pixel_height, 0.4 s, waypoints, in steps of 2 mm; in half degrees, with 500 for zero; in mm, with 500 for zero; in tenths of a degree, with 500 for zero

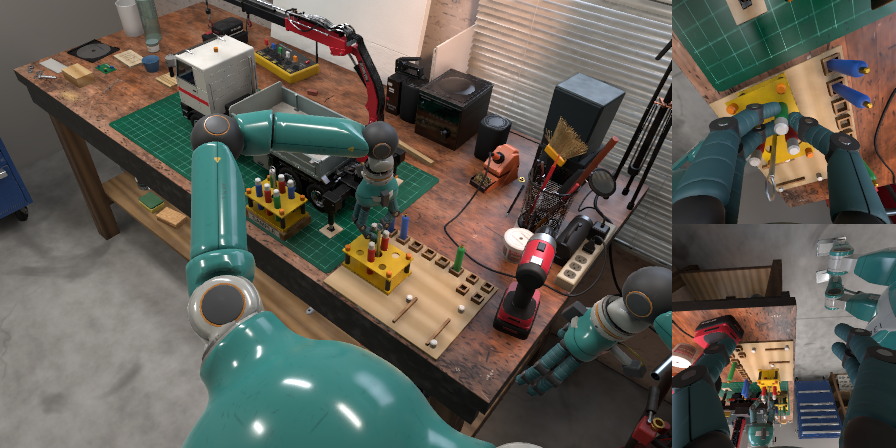R 341 746 478, -25 94 22, -67 0 -74, 110, tips 0 -64 146, 12 63 147, -12 63 147. L 88 819 847, 2 100 0, 93 -2 38, 6, tips 0 12 145, 12 -12 147, -12 -10 147. Base. Camera 1735, 0 69 73, 100 0 0

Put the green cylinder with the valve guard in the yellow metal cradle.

R548356494500500500501t500500500i500499501m500499501 L374229457500500501507t500504500i500496500m500496500 B500500500
